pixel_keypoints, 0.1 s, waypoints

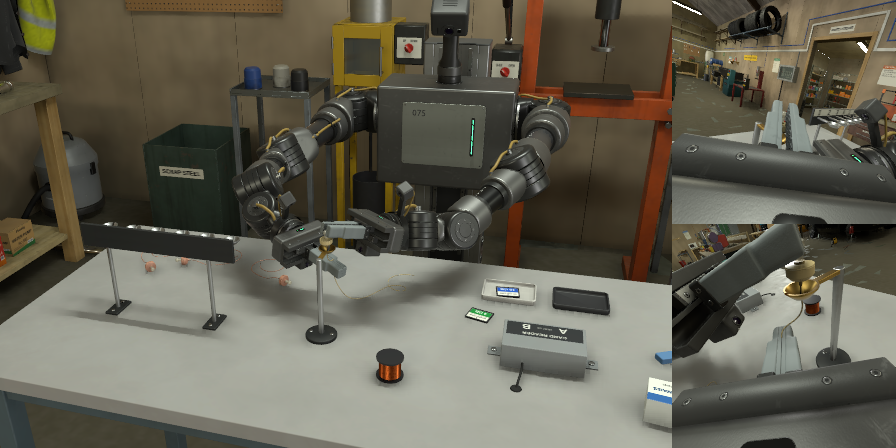R 4 81 1208, 68 47 -57, -72 28 -63, 0. L -10 10 1162, -79 -2 -61, -57 -32 75, 7. Camera 656, -2 -92 -40

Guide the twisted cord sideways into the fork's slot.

R458520501 L546510501490506499497513503
